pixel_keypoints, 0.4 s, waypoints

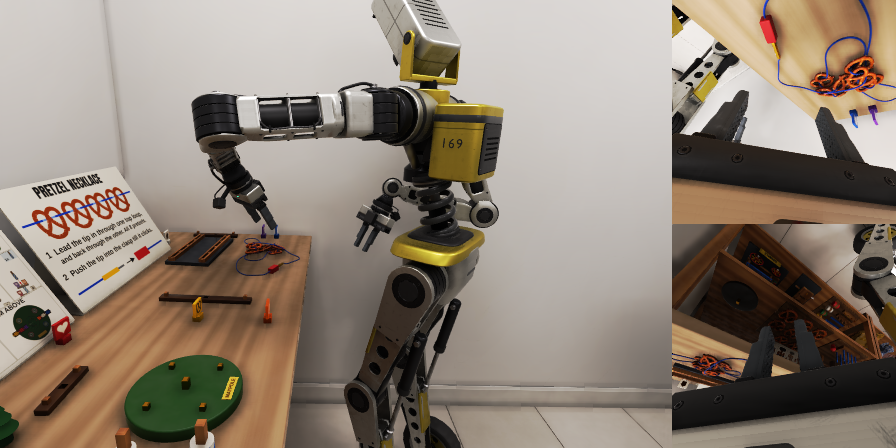R 83 69 1193, -46 88 10, 72 44 -54, 25. L -204 -9 1046, 36 74 56, -65 -23 72, 77. Base. Camera 1208, 4 -96 -27

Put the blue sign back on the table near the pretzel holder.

R542481500519526500530535500 L406444500419488500437500500 B500500367
